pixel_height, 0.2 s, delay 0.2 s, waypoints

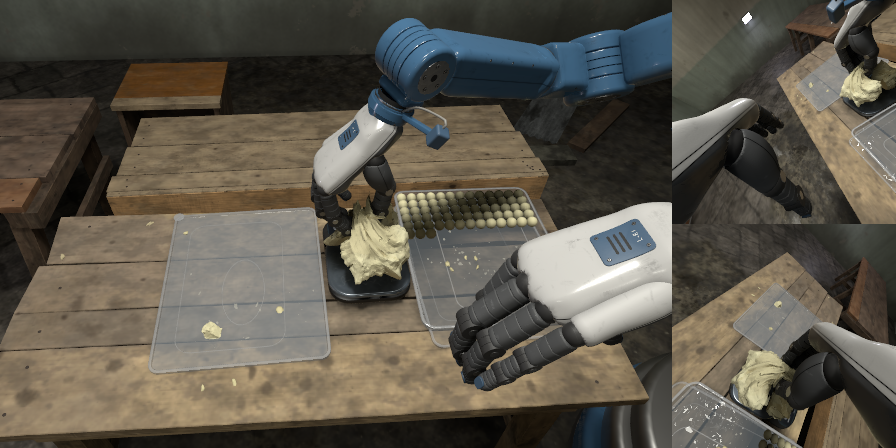R 54 562 579, 27 96 5, -96 27 -12, 9, tips 23 57 173, 30 86 177, 6 89 177, -18 103 172, -39 88 155. L 223 456 295, 0 100 0, 100 0 6, 136, tips 21 16 175, 30 -149 177, 6 -149 178, -18 -150 173, -40 -147 146. Camera 694, 1 70 71, 100 -1 0

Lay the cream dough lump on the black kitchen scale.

R371236101498500507492t502519492i500485495m500492497r500495500l500498500 L536335238500500500500
